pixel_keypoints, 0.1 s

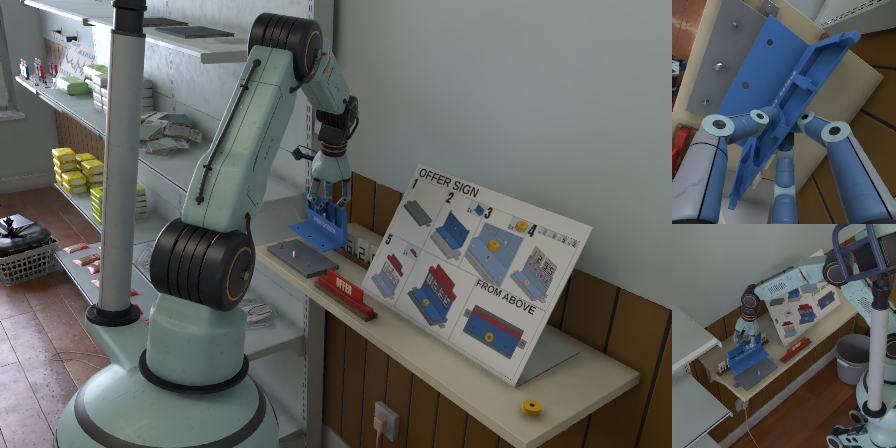R -20 -41 1519, -9 82 57, 81 -27 52, 4, tips 0 -15 146, 3 6 145, -7 6 143. Base. Camera 1527, 3 -92 -38

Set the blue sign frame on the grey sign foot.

R494409500484478497497472503t500526484i477478477m523485481 B500500500
